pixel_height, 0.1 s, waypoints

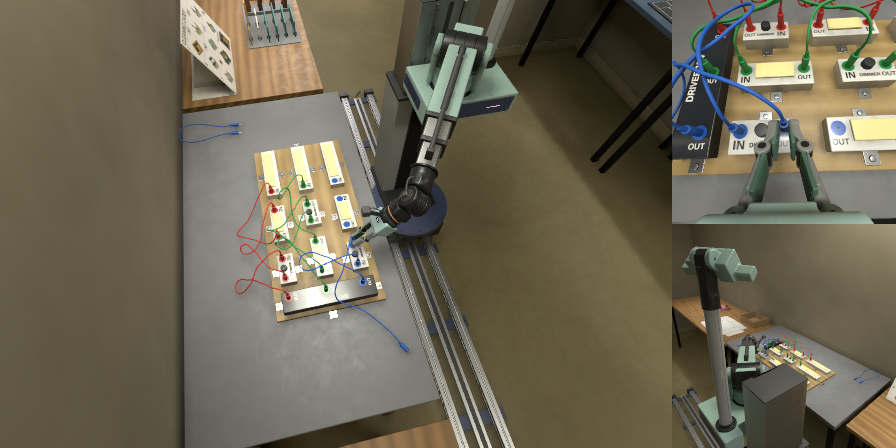R 68 1022 562, -69 70 -15, -21 0 98, 11. Base. Camera 1096, 0 86 52, 100 0 0

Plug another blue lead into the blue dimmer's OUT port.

R356239069500500500489 B500500500
